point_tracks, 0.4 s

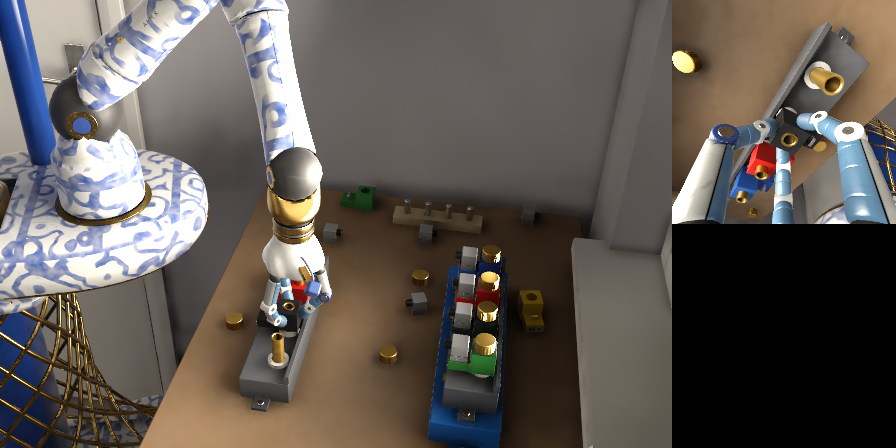R -67 132 1291, -4 80 59, -98 -14 12, 28, tips 0 -16 145, 23 12 146, -21 12 146. Base. Camera 1758, 0 -82 -58
0: (292.5, 247.5, 1.219)
1: (307.0, 310.8, 1.288)
2: (276.6, 306.2, 1.293)
3: (0.000, -0.016, 0.145)
4: (0.023, 0.012, 0.146)
5: (-0.021, 0.012, 0.146)
base: (0.000, 0.000, 0.000)

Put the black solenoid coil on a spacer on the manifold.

0: (292.5, 251.4, 1.224)
1: (302.6, 313.7, 1.293)
2: (281.4, 310.5, 1.297)
3: (0.000, -0.005, 0.140)
4: (0.003, 0.004, 0.137)
5: (-0.002, 0.002, 0.136)
